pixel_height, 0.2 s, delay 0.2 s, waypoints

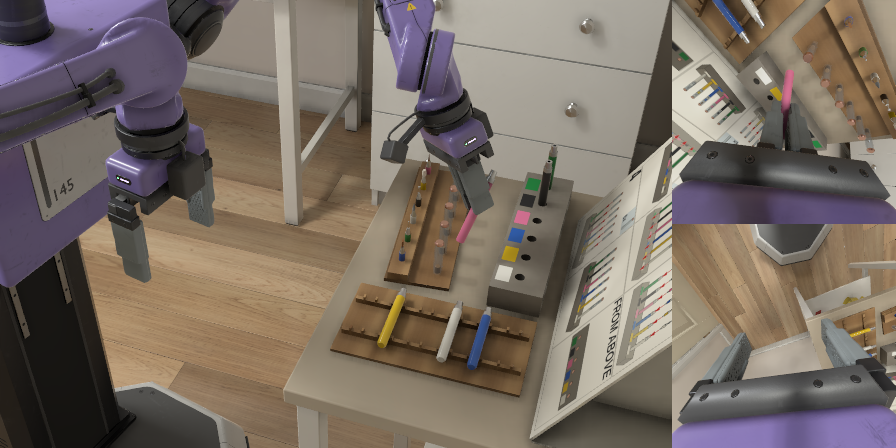R -178 620 744, 0 100 0, 52 0 85, 94. L 182 738 964, 37 92 -12, -37 26 89, 11. Base. Camera 856, 0 63 78, 100 1 0

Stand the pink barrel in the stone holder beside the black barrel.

R170239236 L518174128526529461489 B501500501
